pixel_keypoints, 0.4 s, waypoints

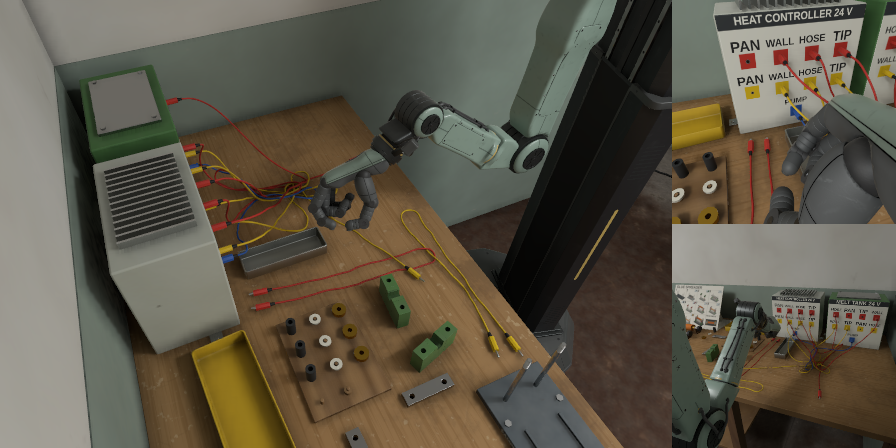R 9 13 938, -9 98 20, -99 -11 10, 6, tips 22 39 129, 24 74 131, 8 53 90, -14 48 80. Base. Camera 827, -1 -67 -74

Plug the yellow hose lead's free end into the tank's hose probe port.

R525432532544517533530523523t500500500i500500500m500500500r500500499 B500500500
